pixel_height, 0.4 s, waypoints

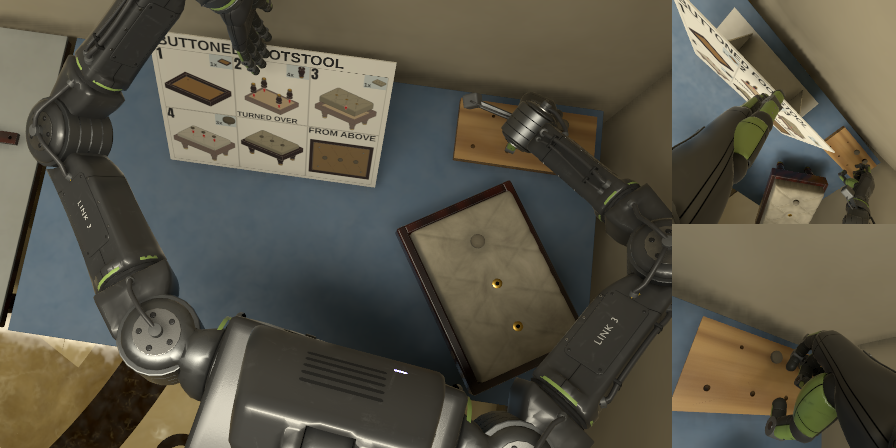R 348 1138 383, 4 98 -19, 49 14 86, 21, tips 16 21 106, 17 72 108, 7 43 75, -10 40 66, -21 39 59. L -48 845 439, 88 46 -15, 44 -89 -13, 30, tips 55 -104 75, 27 -144 97, 4 -154 102, -18 -145 98, -40 -123 85. Base. Camera 1236, 0 98 18, 100 0 0

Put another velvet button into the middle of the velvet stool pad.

R528120073515549497501t500499499i500500500m500500500r500500500l500501499 L301030391500500500501t500500500i500500500m500500500r500500500 B500500500
